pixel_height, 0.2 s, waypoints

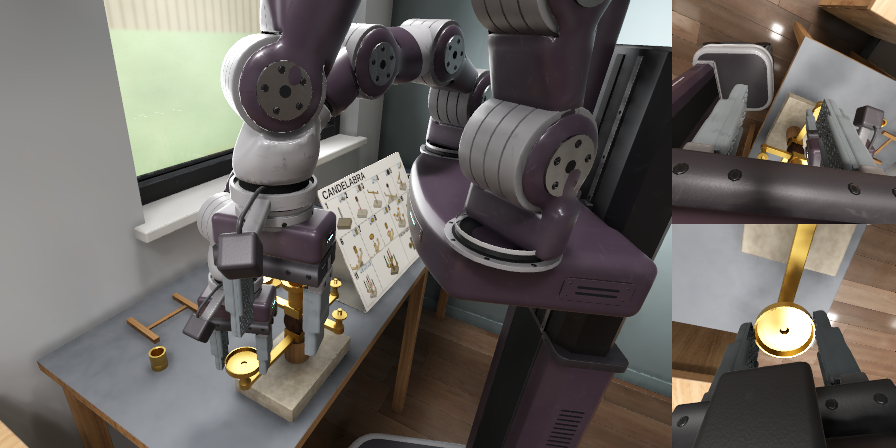R -115 440 428, 1 100 0, 100 0 -10, 53. L -44 260 295, 0 100 -1, -96 0 29, 64. Base. Camera 582, 2 44 90, 100 -5 0

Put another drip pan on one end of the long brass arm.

R242362135500500500490 L277326322 B500500500
